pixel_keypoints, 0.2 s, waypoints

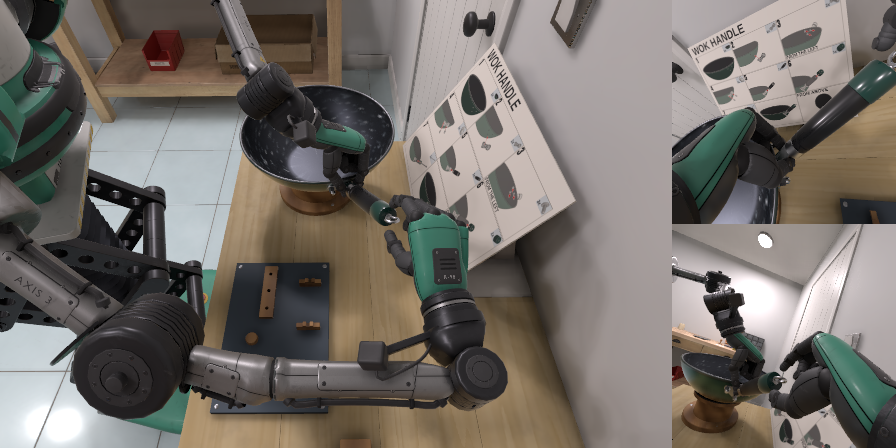R 79 -4 539, -28 -32 91, 11 -95 -30, 17, tips 15 24 124, 16 70 126, 7 43 74, -10 40 66, -21 39 59. L 24 -61 687, 11 75 65, -92 33 -23, 0, tips 16 -38 122, 16 -54 125, 6 -45 63, -10 -44 55, -22 -42 50. Base. Camera 646, -1 -62 -78

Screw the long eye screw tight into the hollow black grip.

R602545500554510498559479502t500503500i500494500m500500500r500500500l500500500 L506352501508450500518444500t503469484i507531482m500500500r500500500l500500500 B500500500
